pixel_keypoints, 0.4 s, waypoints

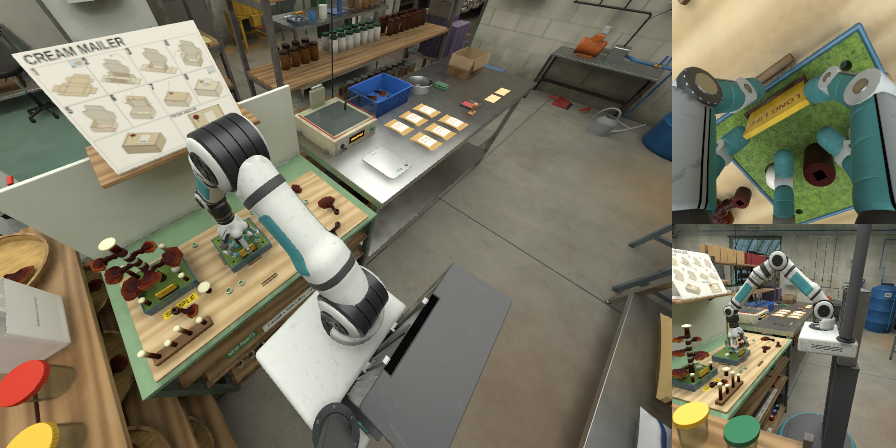R -360 87 884, 13 69 71, -67 -47 58, 60, tips 0 -38 147, 36 -12 146, 22 31 147, -22 31 147, -36 -13 147. Base. Camera 856, 0 -58 -81

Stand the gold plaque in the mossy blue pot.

R398506480415544499403522492t500499500i496500500m500500500r500500500l504500499 B500500500
